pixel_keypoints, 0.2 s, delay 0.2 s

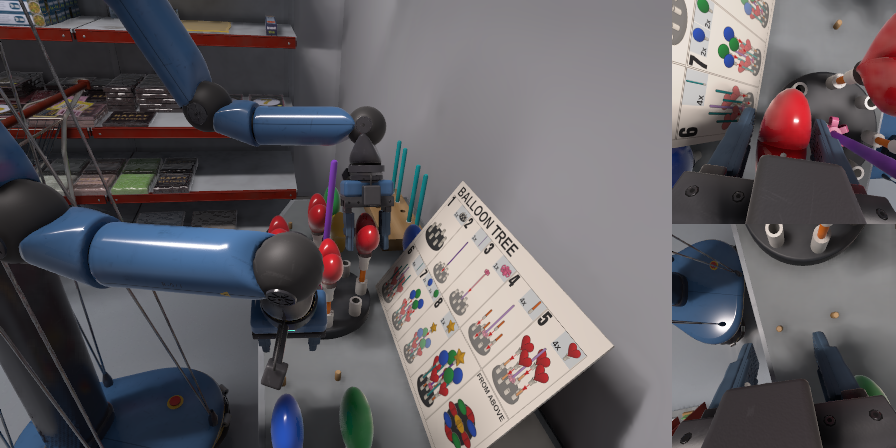R -70 174 624, -9 57 82, 99 0 11, 58. L 61 38 814, 2 99 13, -99 4 -16, 58. Base. Camera 622, 6 -85 -53

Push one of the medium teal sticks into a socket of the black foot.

R453623500 L529401500510494498549492500 B500500500
